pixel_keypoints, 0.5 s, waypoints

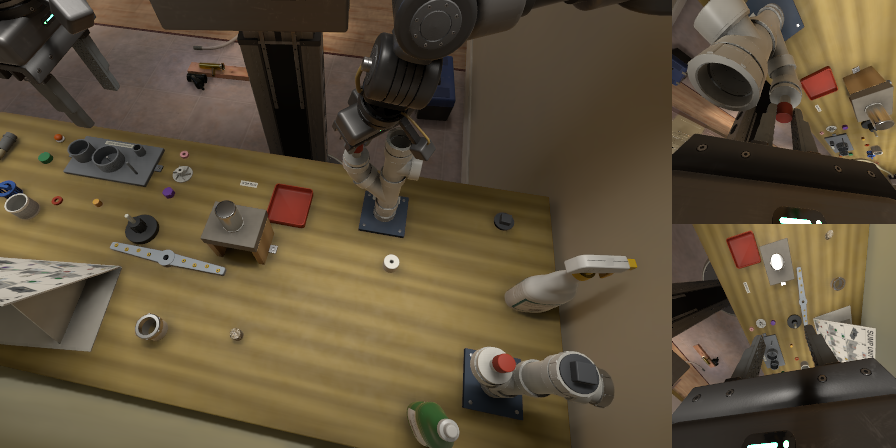R -306 -159 441, 1 45 89, -21 87 -44, 55. L 38 -142 607, -18 17 97, -84 49 -24, 21. Base. Camera 723, -1 -45 -89

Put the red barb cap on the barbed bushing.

R181171499274283499243347500 L541330506514384507528374502 B500500500
